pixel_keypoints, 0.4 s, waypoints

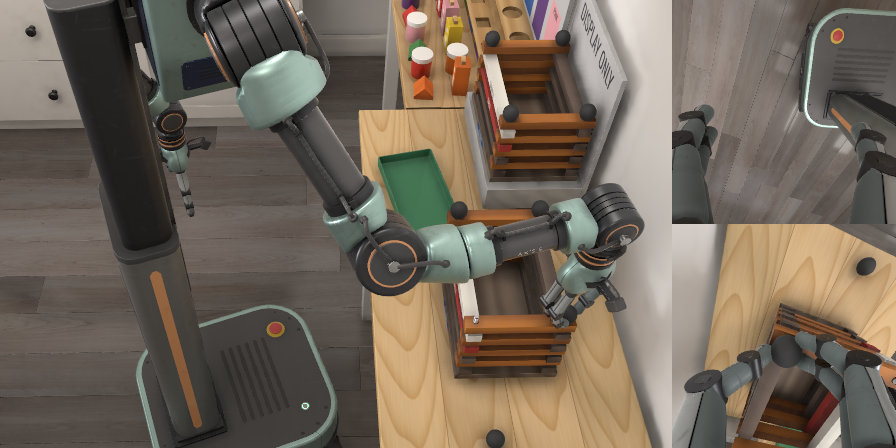R 374 139 1266, -1 64 77, -91 32 -27, 19, tips 0 -18 144, 12 18 146, -12 18 146. L -357 -85 1843, -1 64 77, 36 72 -59, 126, tips 0 75 145, 12 -74 147, -12 -74 147. Base. Camera 2044, 1 -64 -77

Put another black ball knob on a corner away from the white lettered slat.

R750563499744621500719637499t500495500i500505500m500505500 L339390500354477500339412500 B500500499
